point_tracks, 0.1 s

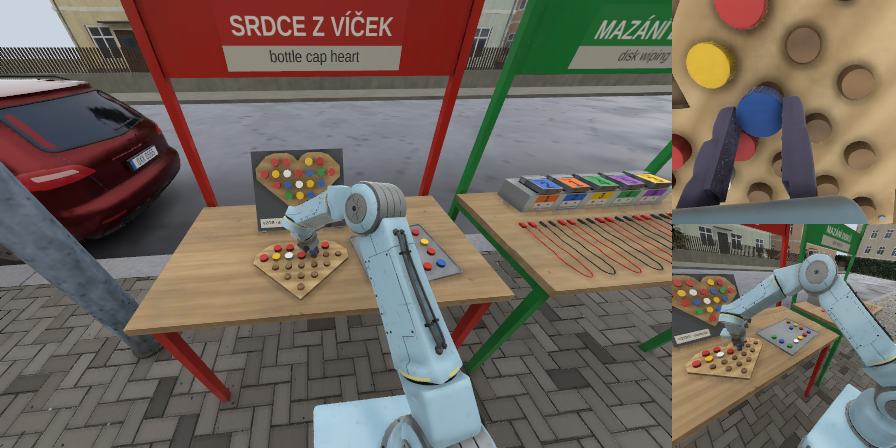R -78 101 851, 22 58 78, 77 38 -51, 30. Base. Camera 658, 0 -79 -62
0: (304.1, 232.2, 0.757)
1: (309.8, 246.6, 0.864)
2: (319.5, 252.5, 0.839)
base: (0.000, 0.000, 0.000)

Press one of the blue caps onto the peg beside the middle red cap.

0: (304.3, 235.5, 0.766)
1: (313.0, 251.1, 0.865)
2: (316.8, 253.4, 0.855)
